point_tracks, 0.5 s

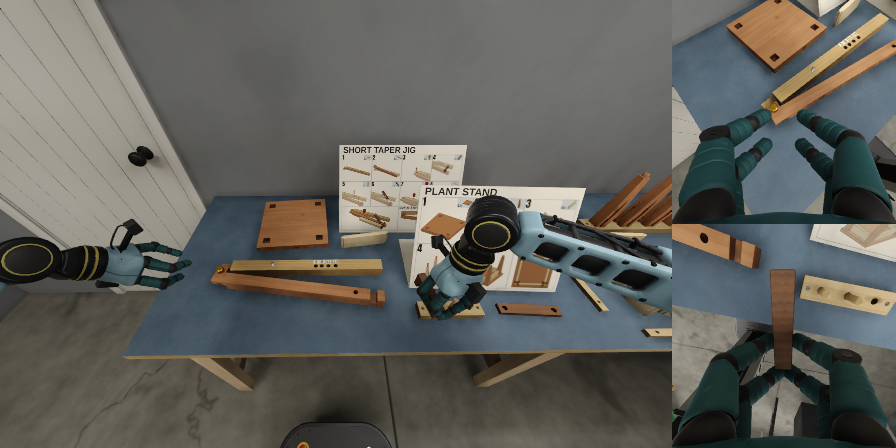R 213 173 477, -8 79 61, 98 -6 21, 11, tips 19 -14 131, 19 14 130, -19 5 128, -19 -5 128. L -369 94 530, 41 18 89, 77 46 -45, 25, tips 18 21 131, 19 -21 131, -19 -21 131, -19 21 131. Base. Head 0 45. Camera 617, 0 -71 -71
0: (461.5, 267.4, 0.404)
1: (430.6, 307.0, 0.474)
2: (443.8, 304.9, 0.480)
3: (0.019, -0.014, 0.131)
4: (0.019, 0.014, 0.130)
5: (-0.019, 0.005, 0.128)
6: (-0.019, -0.005, 0.128)
10: (108.3, 262.4, 0.423)
11: (180.1, 269.2, 0.520)
12: (171.0, 258.7, 0.540)
13: (0.018, 0.021, 0.131)
14: (0.019, -0.021, 0.131)
15: (-0.019, -0.021, 0.131)
16: (-0.019, 0.021, 0.131)
base: (0.000, 0.000, 0.000)
head: (-0.001, 0.787)

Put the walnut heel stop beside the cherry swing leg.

0: (394.2, 274.0, 0.475)
1: (376.8, 304.4, 0.551)
2: (385.0, 305.3, 0.552)
3: (0.018, 0.009, 0.120)
4: (0.020, -0.023, 0.104)
5: (-0.019, -0.023, 0.107)
6: (-0.019, 0.023, 0.108)
10: (108.3, 262.3, 0.423)
11: (180.0, 269.2, 0.521)
12: (170.9, 258.7, 0.541)
13: (0.018, 0.021, 0.132)
14: (0.019, -0.022, 0.131)
15: (-0.019, -0.022, 0.131)
head: (-0.004, 0.785)
